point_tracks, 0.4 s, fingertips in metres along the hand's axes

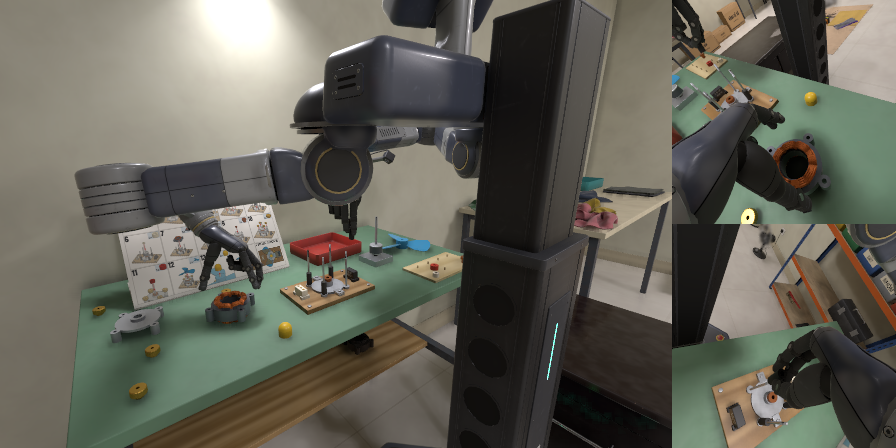R 38 10 797, 2 97 26, -21 26 -94, 2, tips 15 38 124, 24 59 126, 6 49 124, -10 42 56, -22 42 51. L -238 136 712, 3 100 -5, -100 3 -5, 96, tips 15 12 123, 24 -106 124, 6 -106 126, -10 -40 66, -21 -39 59. Base. Camera 388, -2 -97 -26
0: (349.6, 179.3, 0.766)
1: (350.8, 225.9, 0.807)
2: (349.4, 228.2, 0.786)
3 thumb: (0.015, 0.038, 0.124)
4 index: (0.024, 0.059, 0.126)
5 middle: (0.006, 0.049, 0.124)
6 ring: (-0.010, 0.042, 0.056)
7 little: (-0.022, 0.042, 0.051)
10: (228.2, 230.0, 0.718)
11: (202.7, 284.5, 0.709)
12: (255.1, 282.4, 0.714)
13 thumb: (0.015, 0.012, 0.123)
14 index: (0.024, -0.106, 0.124)
15 middle: (0.006, -0.106, 0.126)
16 ring: (-0.010, -0.040, 0.066)
17 little: (-0.021, -0.039, 0.059)
base: (0.000, 0.000, 0.000)

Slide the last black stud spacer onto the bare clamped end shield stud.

0: (343.6, 189.8, 0.761)
1: (344.7, 236.2, 0.802)
2: (343.1, 238.6, 0.783)
3 thumb: (0.016, 0.047, 0.121)
4 index: (0.022, 0.050, 0.123)
6 ring: (-0.011, 0.042, 0.056)
7 little: (-0.022, 0.041, 0.051)
10: (228.2, 229.9, 0.718)
11: (202.7, 284.3, 0.709)
12: (255.1, 282.3, 0.714)
14 index: (0.023, -0.106, 0.124)
15 middle: (0.006, -0.106, 0.125)
17 little: (-0.021, -0.040, 0.059)
